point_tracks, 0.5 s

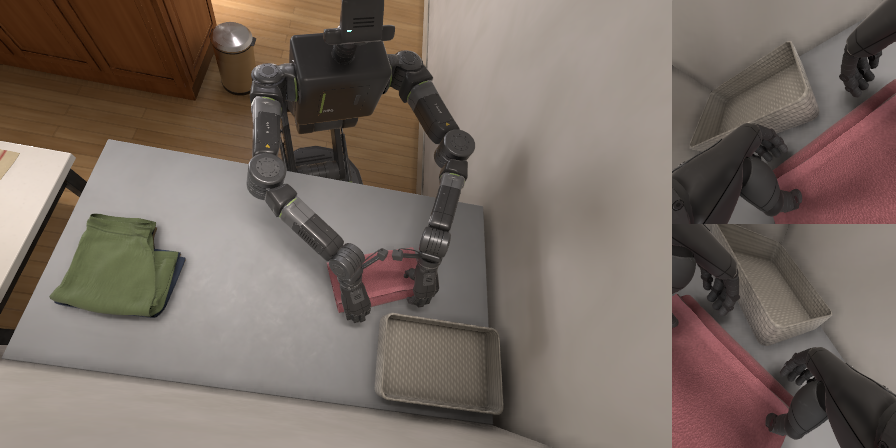R 59 230 987, -12 25 96, 40 90 -18, 56, tips 15 11 124, 21 82 125, 4 82 125, -12 83 122, -27 86 109. L 229 199 1022, -18 26 95, -15 -96 23, 56, tips 15 -11 124, 21 -82 125, 4 -82 125, -13 -83 121, -28 -85 110. Base. Camera 1039, 12 -37 -92
0: (362.6, 297.6, 0.871)
1: (349.4, 286.9, 0.993)
2: (359.8, 310.5, 0.980)
3: (0.015, 0.011, 0.124)
4: (0.021, 0.082, 0.125)
5: (0.004, 0.082, 0.125)
6: (-0.012, 0.083, 0.122)
7: (-0.027, 0.086, 0.109)
10: (424.7, 283.3, 0.908)
11: (405.5, 274.3, 1.030)
12: (410.4, 298.6, 1.013)
13: (0.015, -0.011, 0.124)
14: (0.021, -0.082, 0.125)
15: (0.004, -0.082, 0.125)
16: (-0.013, -0.083, 0.121)
17: (-0.028, -0.085, 0.110)
base: (0.000, 0.000, 0.000)

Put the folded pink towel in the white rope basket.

0: (362.2, 298.7, 0.878)
1: (349.0, 287.8, 1.000)
2: (359.4, 311.3, 0.987)
4: (0.021, 0.083, 0.125)
6: (-0.012, 0.082, 0.122)
10: (423.8, 284.3, 0.915)
11: (404.9, 275.2, 1.038)
12: (409.7, 299.4, 1.020)
